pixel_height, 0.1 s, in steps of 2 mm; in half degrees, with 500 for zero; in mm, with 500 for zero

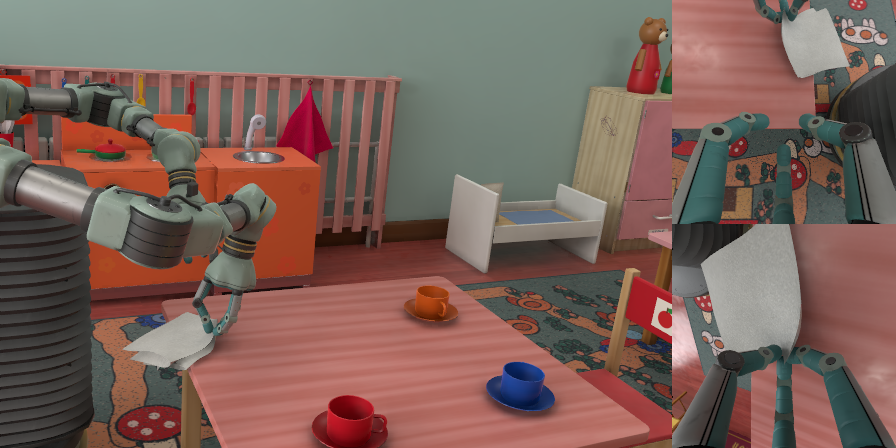R -174 630 1258, -21 97 -14, 98 21 1, 1, tips 0 -11 145, 6 5 143, -5 3 143. L -266 570 1485, 23 81 -54, -64 -30 -71, 40, tips 0 28 146, 24 -14 146, -24 -14 147. Camera 1128, 3 31 95, 100 -8 0

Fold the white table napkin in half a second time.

R239327247502500495499t500510495i491493493m509494494 L190252279500500500501t500499500i500500500m500500500
